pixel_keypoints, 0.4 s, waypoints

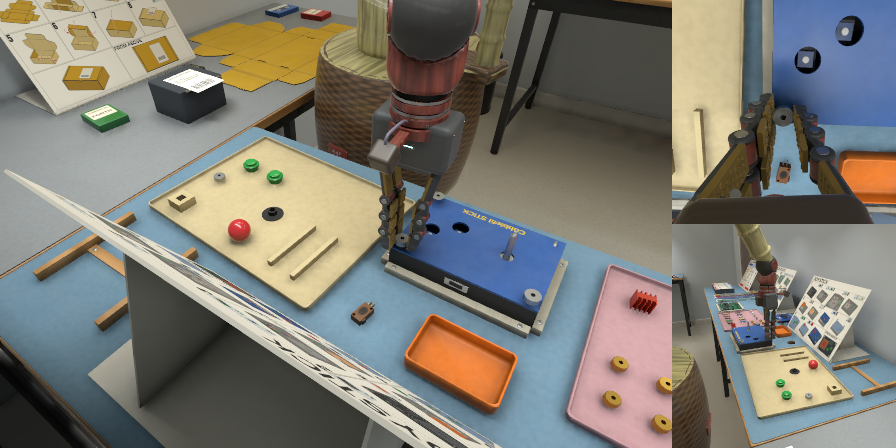R 92 12 577, 1 75 66, 87 32 -38, 18. Camera 457, -1 -75 -66

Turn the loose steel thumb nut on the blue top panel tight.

R575400500564500507567523493
